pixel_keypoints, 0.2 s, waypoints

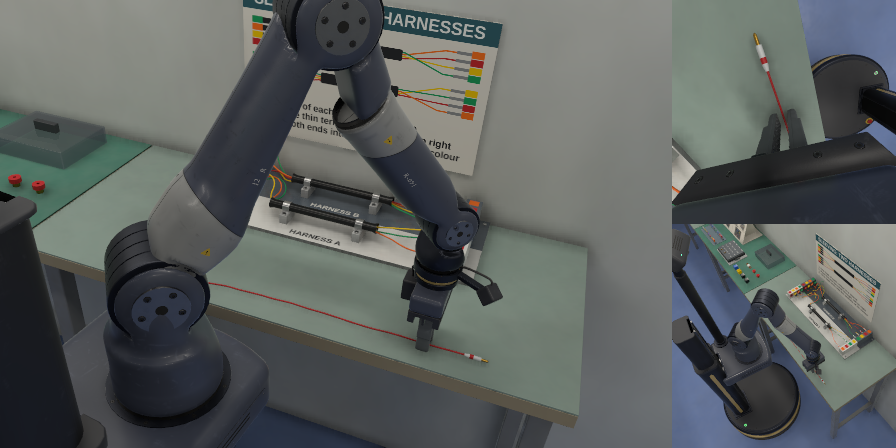R 139 179 973, -6 83 55, -36 50 -79, 13. Base. Camera 691, 6 -83 -55

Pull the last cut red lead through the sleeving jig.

R597580501588664496584675507
